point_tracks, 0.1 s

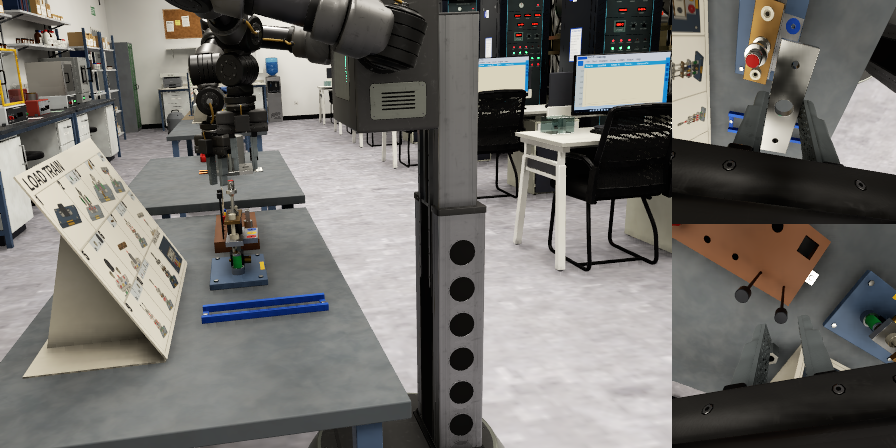R -310 -115 1642, 4 97 25, 81 11 -57, 28. L -204 -134 1403, 5 97 25, 99 -9 14, 30. Base. Camera 1242, -5 -97 -25
0: (213.3, 134.1, 1.611)
1: (211.2, 178.9, 1.655)
2: (224.0, 180.3, 1.628)
10: (240.0, 109.6, 1.373)
11: (255.7, 162.6, 1.406)
12: (233.5, 164.2, 1.399)
base: (0.000, 0.000, 0.000)

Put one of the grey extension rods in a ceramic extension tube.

0: (213.3, 134.0, 1.611)
1: (211.2, 178.8, 1.655)
2: (223.9, 180.2, 1.627)
10: (240.8, 113.0, 1.397)
11: (249.4, 165.5, 1.429)
12: (240.6, 166.1, 1.426)
